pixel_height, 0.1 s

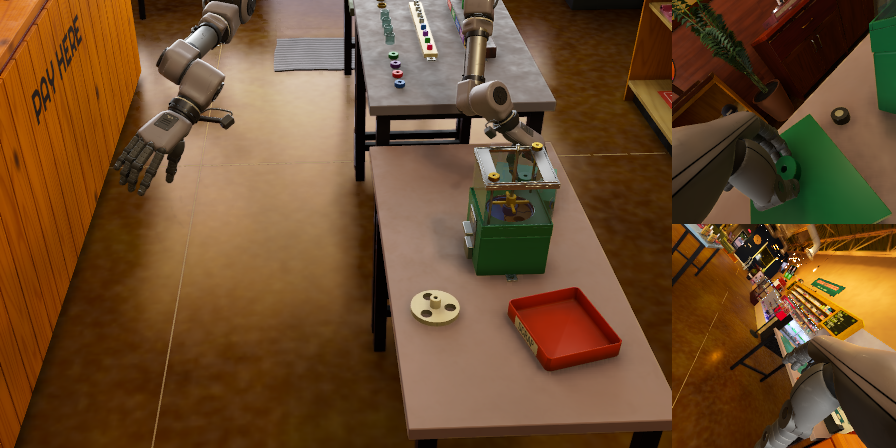R -362 895 1396, -36 90 -24, -35 -37 -86, 96, tips 15 -12 123, 26 105 124, 5 106 125, -16 106 122, -40 102 103. L 457 1125 1771, 0 100 0, -98 0 22, 29, tips 15 -25 124, 22 -69 125, 5 -70 125, -12 -43 55, -28 -40 51. Base. Camera 1179, 0 58 81, 100 1 0

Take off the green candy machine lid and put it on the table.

R153181284t500500500 L523178047501500499485t502478493i499511497m500512495r500500500l500500500 B500500500
